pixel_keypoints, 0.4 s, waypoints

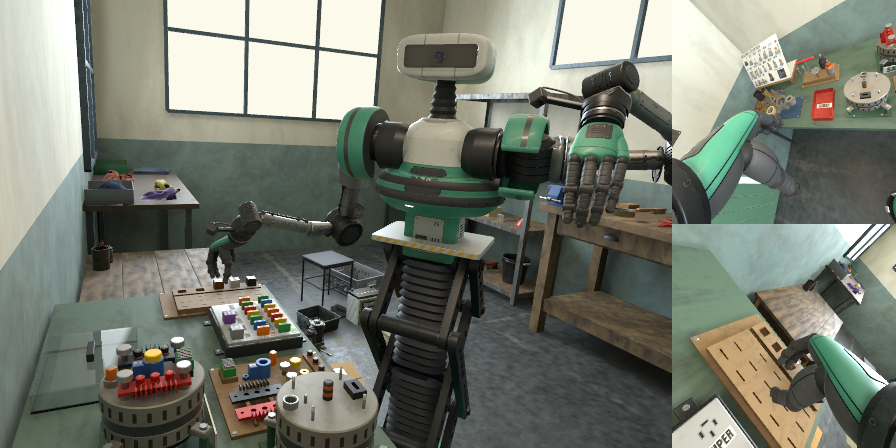R -331 149 1323, -9 97 22, -72 -22 65, 36, tips 15 21 124, 24 72 125, 6 72 125, -10 40 66, -21 39 59. L 362 -21 703, -6 97 22, 49 -16 86, 96, tips 15 12 123, 21 -106 124, 4 -106 125, -13 -107 122, -28 -104 102. Base. Camera 554, 6 -97 -22

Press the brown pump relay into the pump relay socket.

R381508556382570551378559564t500500500i500501500m500500500r500500500l500500500 L750359500 B500500500
